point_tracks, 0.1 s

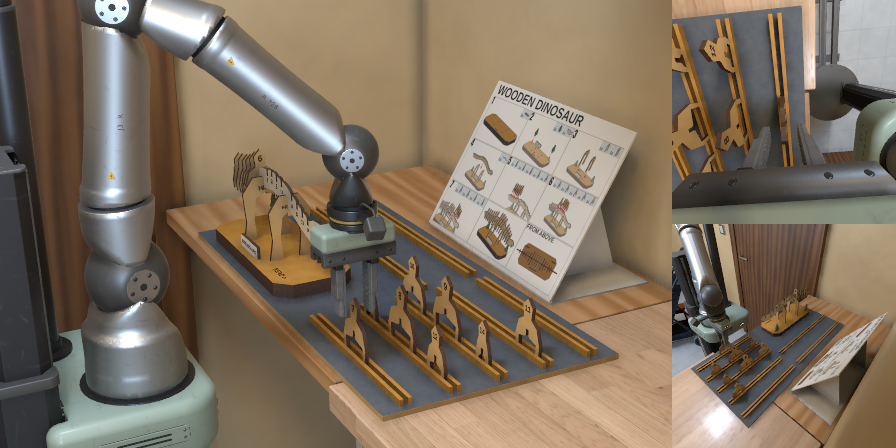R 27 114 1586, 3 94 34, -91 17 -38, 34. Base. Camera 750, -3 -94 -34
0: (351.6, 223.8, 1.544)
1: (371.1, 299.6, 1.596)
2: (336.7, 307.2, 1.575)
base: (0.000, 0.000, 0.000)

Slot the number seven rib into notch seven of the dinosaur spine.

0: (351.6, 223.9, 1.544)
1: (366.1, 300.7, 1.593)
2: (341.9, 306.1, 1.578)
